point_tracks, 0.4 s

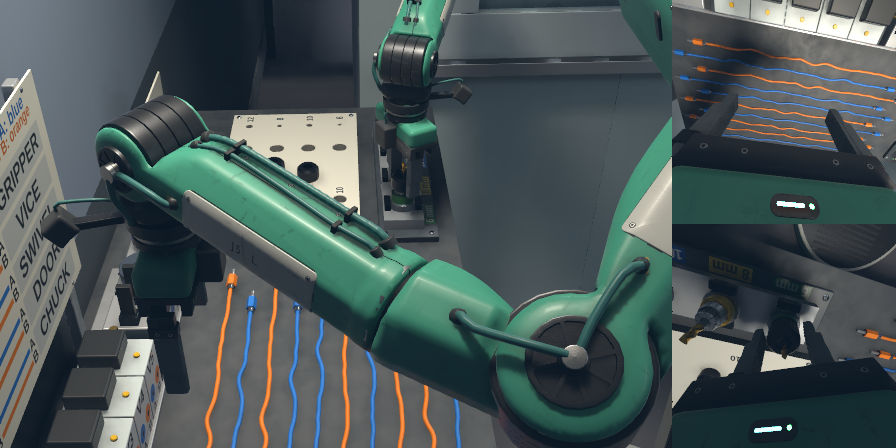R 109 -69 1351, 2 81 58, 44 52 -74, 47. L -144 107 812, 3 81 59, 1 -59 81, 110. Base. Camera 1676, -2 -81 -59
0: (404.7, 113.5, 1.281)
1: (392.6, 170.2, 1.376)
2: (413.4, 190.3, 1.326)
10: (168.3, 233.9, 0.742)
11: (195.7, 290.0, 0.865)
12: (174.9, 384.0, 0.759)
base: (0.000, 0.000, 0.000)

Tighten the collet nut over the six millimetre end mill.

0: (405.0, 113.6, 1.282)
1: (391.7, 170.6, 1.376)
2: (414.7, 190.0, 1.327)
10: (168.0, 234.2, 0.742)
11: (195.4, 290.2, 0.865)
12: (174.6, 384.2, 0.759)
